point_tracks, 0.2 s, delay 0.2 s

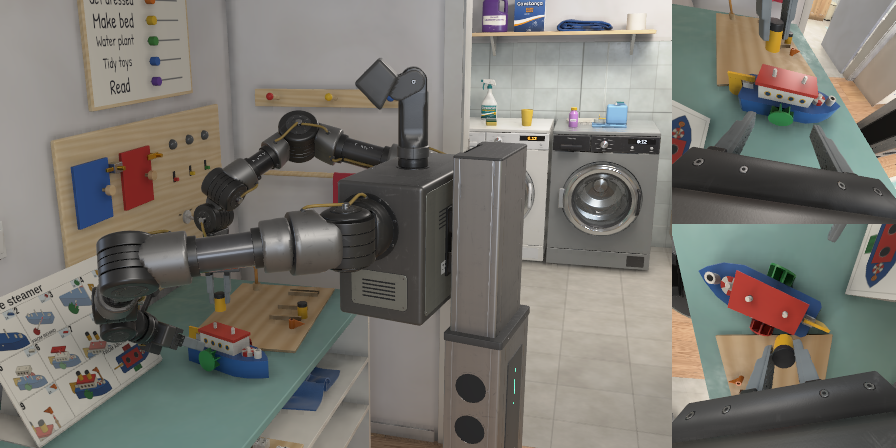R -285 182 1821, 3 97 26, -100 3 0, 27. L -341 267 1689, 52 33 79, 80 14 -59, 76. Base. Camera 792, -2 -97 -26
0: (215.5, 250.3, 1.790)
1: (228.4, 296.8, 1.821)
2: (209.4, 297.3, 1.821)
10: (147.2, 328.7, 1.595)
11: (199.8, 345.2, 1.661)
12: (171.1, 335.4, 1.717)
base: (0.000, 0.000, 0.000)

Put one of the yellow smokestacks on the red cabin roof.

0: (209.4, 258.1, 1.759)
1: (217.2, 304.8, 1.794)
2: (208.9, 306.2, 1.786)
10: (147.3, 328.6, 1.594)
11: (199.9, 345.1, 1.660)
12: (171.2, 335.4, 1.717)
